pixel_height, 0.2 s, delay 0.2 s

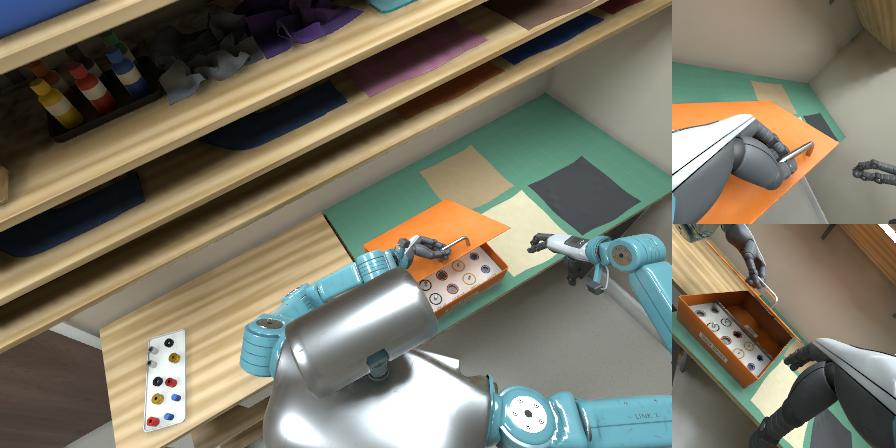R 396 915 427, 0 100 0, -55 0 83, 96, tips 15 -12 123, 21 106 124, 4 106 125. L 147 908 477, 94 30 -15, 0 -45 -90, 0, tips 20 -45 121, 20 -54 124, 5 -41 119. Base. Camera 1178, -13 83 55, 99 16 0

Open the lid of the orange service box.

R551263263500500500500 L444250271499500499500t500474486i500521490m500500500 B500500500
